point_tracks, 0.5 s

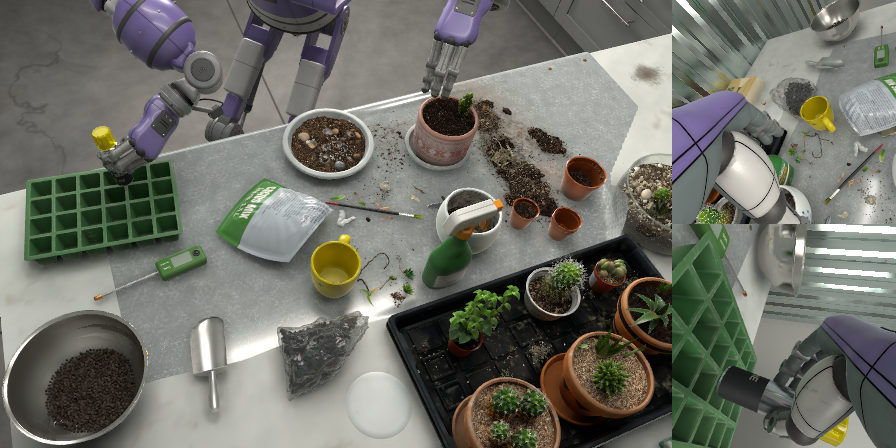R -401 -123 1056, -88 29 38, -1 79 -61, 26, tips 15 26 124, 21 67 125, 4 67 125, -13 66 122. L 177 -268 977, -7 55 83, 40 -75 53, 96, tips 15 12 123, 21 -106 124, 4 -106 125, -13 -107 122. Camera 973, 7 -55 -83
0: (166.1, 132.8, 1.011)
1: (118.8, 146.7, 1.070)
2: (112.8, 164.8, 1.042)
3: (0.015, 0.026, 0.124)
4: (0.021, 0.067, 0.125)
5: (0.004, 0.067, 0.125)
6: (-0.013, 0.066, 0.122)
10: (456.7, 3.1, 0.878)
11: (449.5, 44.8, 1.008)
12: (428.9, 86.2, 0.946)
13: (0.015, 0.012, 0.123)
14: (0.021, -0.106, 0.124)
15: (0.004, -0.106, 0.125)
16: (-0.013, -0.107, 0.122)

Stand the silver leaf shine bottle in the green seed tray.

0: (163.8, 148.2, 1.030)
1: (107.6, 160.8, 1.065)
2: (106.1, 174.3, 1.050)
3: (0.015, 0.056, 0.113)
4: (0.020, 0.050, 0.120)
5: (0.004, 0.060, 0.122)
6: (-0.012, 0.061, 0.120)
10: (456.7, 2.9, 0.878)
11: (449.5, 44.7, 1.008)
12: (429.0, 86.0, 0.946)
